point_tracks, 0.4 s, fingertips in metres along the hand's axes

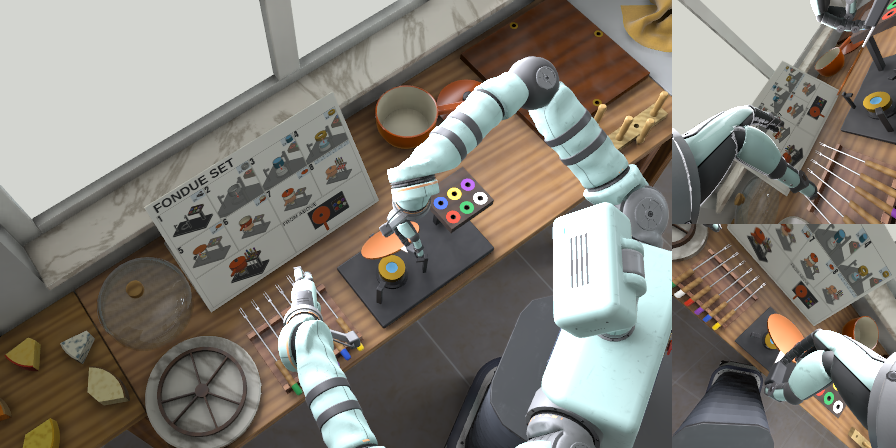R 142 44 1415, 38 79 48, -41 -32 85, 19, tips 12 17 104, 12 59 105, 6 38 53. L -50 141 1400, 1 25 97, 18 95 -25, 81, tips 13 10 103, 18 -89 104, 3 -90 105. Base. Camera 1558, -5 -44 -90
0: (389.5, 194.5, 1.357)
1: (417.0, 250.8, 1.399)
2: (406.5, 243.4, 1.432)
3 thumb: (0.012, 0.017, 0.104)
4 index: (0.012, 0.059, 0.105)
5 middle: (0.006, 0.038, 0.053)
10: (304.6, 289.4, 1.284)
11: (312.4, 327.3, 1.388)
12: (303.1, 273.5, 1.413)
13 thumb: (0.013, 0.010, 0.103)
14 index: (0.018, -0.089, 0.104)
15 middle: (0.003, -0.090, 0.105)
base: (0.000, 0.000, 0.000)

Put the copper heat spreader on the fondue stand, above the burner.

0: (389.4, 199.0, 1.369)
1: (415.6, 252.2, 1.418)
2: (409.0, 247.8, 1.438)
3 thumb: (0.015, 0.044, 0.095)
4 index: (0.018, 0.028, 0.092)
10: (304.6, 289.3, 1.284)
11: (312.3, 327.3, 1.388)
12: (303.1, 273.5, 1.413)
